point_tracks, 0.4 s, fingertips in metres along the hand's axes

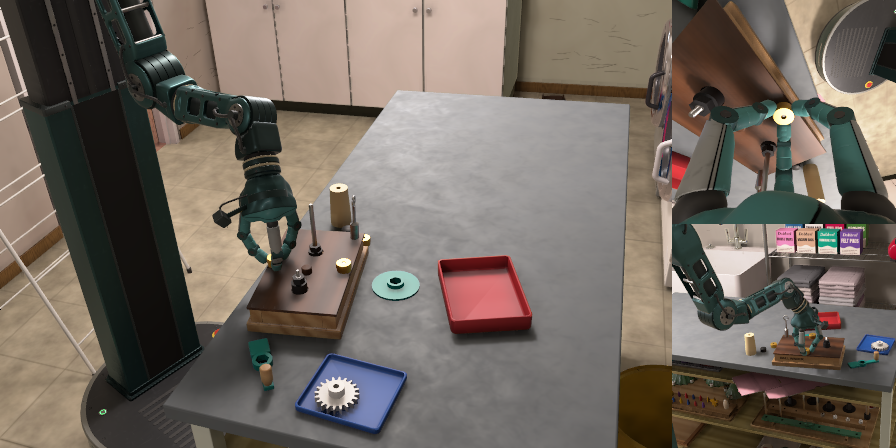R -106 56 1226, 6 84 53, -24 -51 83, 21, tips 0 -19 152, 17 10 152, -16 9 151. Base. Camera 747, -7 -85 -52
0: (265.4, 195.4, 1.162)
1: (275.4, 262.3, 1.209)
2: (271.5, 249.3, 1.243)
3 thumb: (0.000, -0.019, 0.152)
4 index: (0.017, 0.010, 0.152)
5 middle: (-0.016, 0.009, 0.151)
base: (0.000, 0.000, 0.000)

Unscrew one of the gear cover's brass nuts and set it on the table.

0: (264.6, 194.7, 1.163)
1: (277.0, 258.9, 1.216)
2: (269.6, 252.3, 1.235)
3 thumb: (0.000, -0.009, 0.148)
4 index: (0.004, 0.002, 0.146)
5 middle: (-0.004, 0.002, 0.146)
